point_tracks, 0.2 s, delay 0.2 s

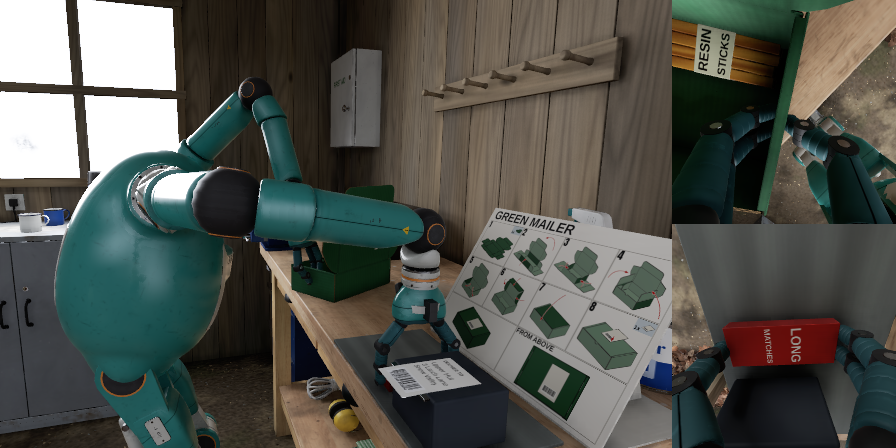R 132 242 712, -1 99 16, 95 -3 30, 105, tips 0 -63 145, 12 59 147, -12 59 147. L -68 146 1150, 20 98 2, -54 13 -83, 4, tips 0 6 144, 12 -13 146, -12 -16 146. Base. Camera 375, 1 -99 -16
0: (418.2, 299.8, 0.694)
1: (380.1, 374.8, 0.694)
2: (448.0, 364.6, 0.731)
3: (0.000, -0.063, 0.145)
4: (0.012, 0.059, 0.147)
5: (-0.012, 0.059, 0.147)
10: (300.3, 233.6, 1.147)
11: (306.9, 278.7, 1.140)
12: (312.1, 276.7, 1.160)
13: (0.000, 0.006, 0.144)
14: (0.012, -0.013, 0.146)
15: (-0.012, -0.016, 0.146)
base: (0.000, 0.000, 0.000)

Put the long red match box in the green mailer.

0: (418.2, 299.6, 0.694)
1: (384.4, 374.0, 0.696)
2: (444.1, 364.9, 0.729)
3: (0.000, -0.055, 0.146)
4: (0.012, 0.052, 0.148)
5: (-0.012, 0.052, 0.148)
10: (309.5, 235.6, 1.119)
11: (319.6, 280.8, 1.122)
12: (321.6, 278.7, 1.141)
13: (0.000, -0.013, 0.133)
14: (0.012, 0.003, 0.139)
15: (-0.012, 0.005, 0.137)
